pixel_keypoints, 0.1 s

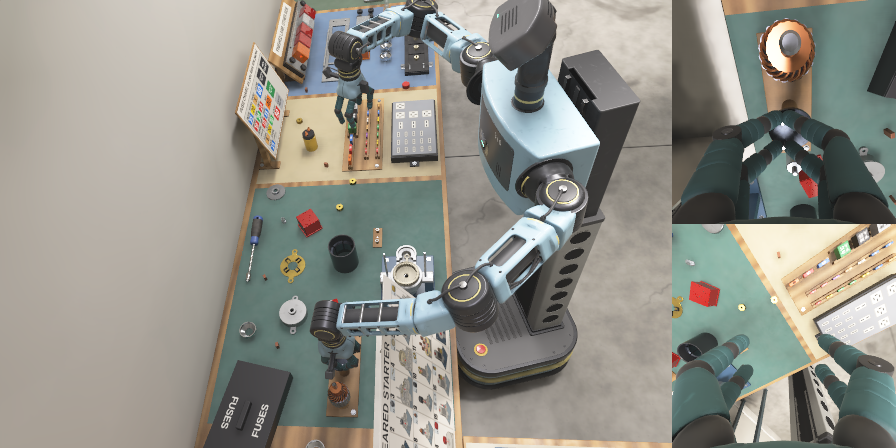R 57 -320 1526, 15 58 80, 57 -71 41, 69, tips 19 -43 131, 19 43 131, -19 43 131, -19 -43 131. L 16 332 1313, 16 58 80, -97 -4 22, 0, tips 19 5 130, 19 -8 130, -19 -8 131, -19 8 130. Base. Camera 2124, -16 -58 -80

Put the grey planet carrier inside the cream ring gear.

R513282500509348499528317501t500499500i500501500m500500500r500500500 L497665490t499493497i500514494m500514494r500486493 B500500500
